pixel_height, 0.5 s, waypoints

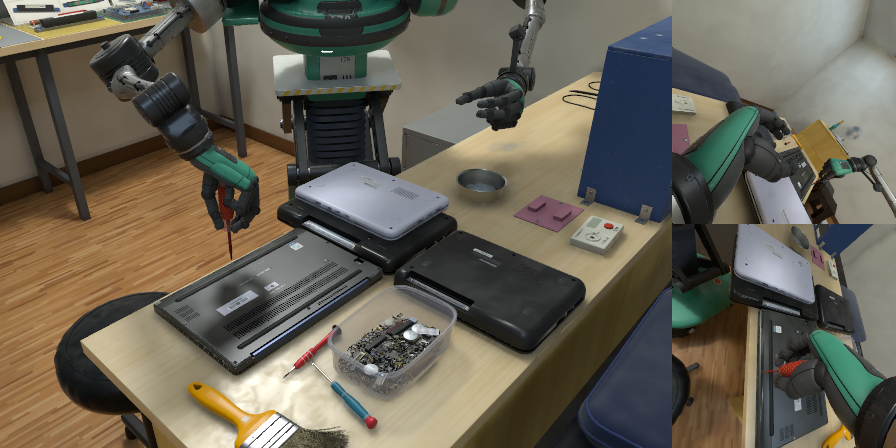R -182 488 830, -15 98 -12, 95 17 24, 10, tips 16 33 124, 24 59 125, 6 56 125, -10 43 56, -22 42 51. L 239 377 1041, -89 2 -46, -46 3 89, 42, tips 15 -18 124, 23 -75 126, 6 -75 125, -10 -40 66, -21 -39 60. Base. Camera 584, -1 51 86, 100 2 0

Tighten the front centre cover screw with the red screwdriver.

R228221094500392500491t502516495i498490497m500497499r500500500l500500500 L473103207500500500501t500500500i500500500m500500500r500500500l500500500
